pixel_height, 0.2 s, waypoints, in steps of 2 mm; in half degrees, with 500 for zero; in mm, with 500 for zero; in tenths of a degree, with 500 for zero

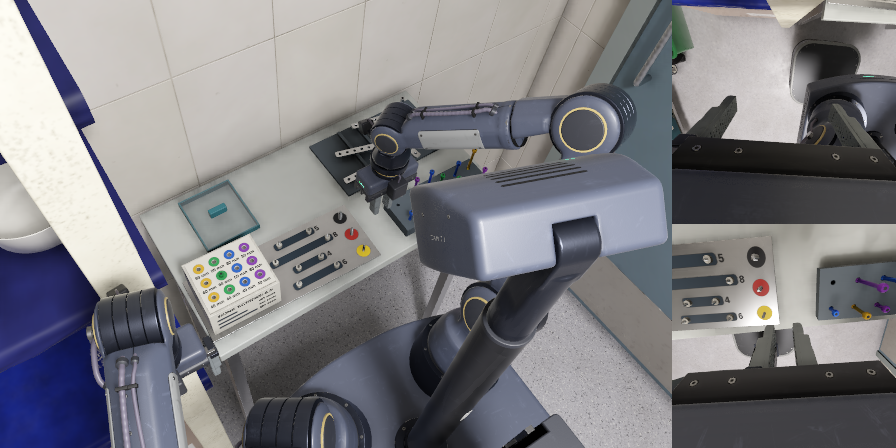R 126 953 664, -1 100 1, 85 0 53, 20. L -194 821 252, 0 100 0, 86 0 52, 110. Base. Camera 1944, 3 84 54, 100 -4 0

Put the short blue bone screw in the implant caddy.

R405194495500500499500 L174386562500500500500
